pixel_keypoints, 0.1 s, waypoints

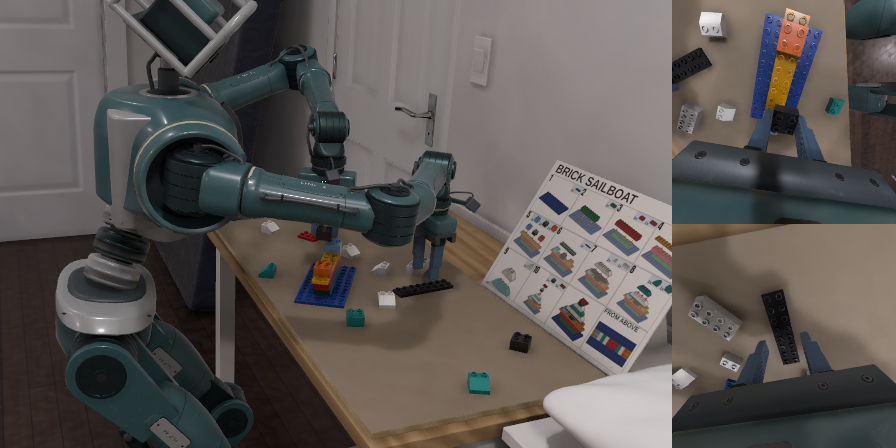R 179 88 1561, -6 94 34, 46 33 -82, 46. L -22 11 1567, -5 94 33, -99 -9 10, 31. Base. Camera 650, 5 -94 -33

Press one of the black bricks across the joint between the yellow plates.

R593480500579555500597574500 L494440489482525489501529489 B500500500
